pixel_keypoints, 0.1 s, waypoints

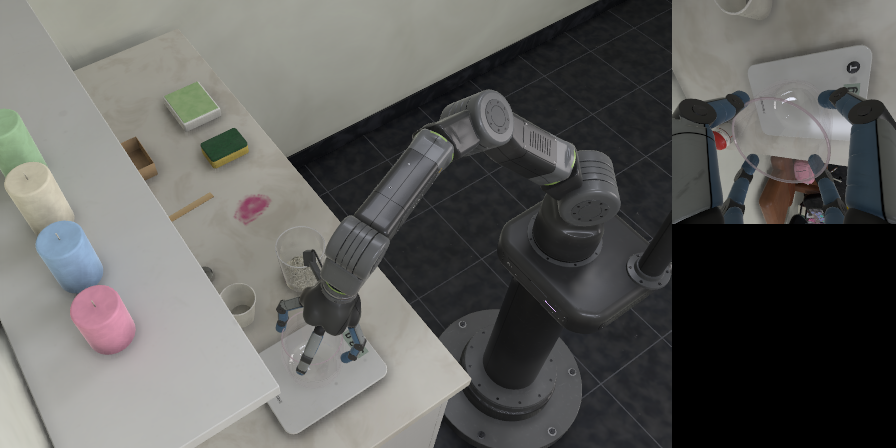R -36 201 1165, -27 66 70, 91 41 -4, 104, tips 0 -62 147, 61 -1 147, -1 59 146, -59 0 146. Camera 1193, -2 -58 -81

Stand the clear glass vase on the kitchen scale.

R496613500449653500507694500t500509500i487500500m501487500r513498500
